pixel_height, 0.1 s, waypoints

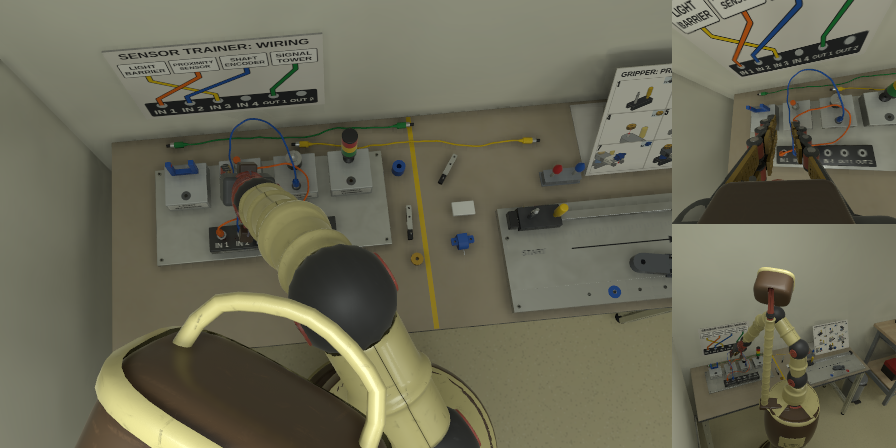R -200 1208 429, -28 84 46, 96 27 10, 24. Camera 1485, 0 96 26, 100 0 0

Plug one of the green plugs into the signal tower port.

R228172281493502499500
